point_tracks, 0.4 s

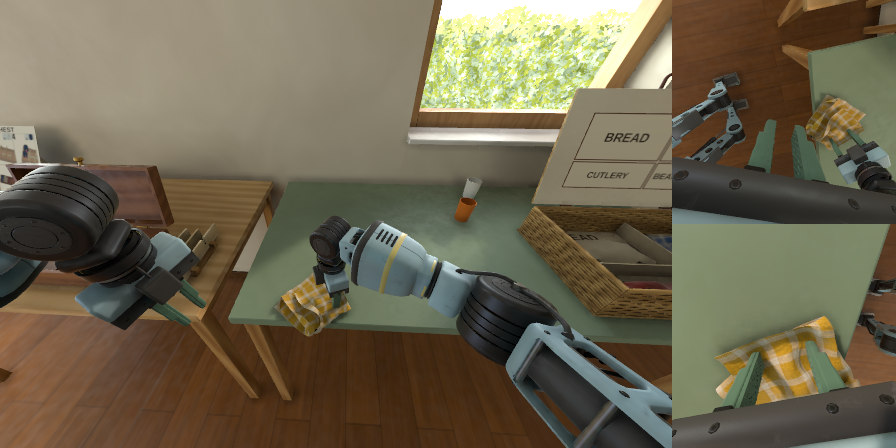R -8 189 602, 1 78 63, 30 60 -74, 50. L -234 137 358, 15 71 69, 45 -67 59, 20. Base. Head 3 39. Camera 540, 0 -78 -63
0: (331.1, 263.6, 0.527)
1: (328.4, 282.9, 0.628)
2: (336.0, 304.5, 0.576)
10: (130.1, 264.8, 0.276)
11: (198.6, 297.6, 0.370)
12: (177.7, 320.0, 0.347)
base: (0.000, 0.000, 0.000)
head: (0.050, 0.680)

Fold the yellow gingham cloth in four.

0: (333.3, 267.8, 0.520)
1: (332.3, 286.2, 0.622)
2: (335.7, 309.3, 0.568)
10: (130.1, 264.6, 0.276)
11: (198.6, 297.5, 0.371)
12: (177.7, 319.9, 0.347)
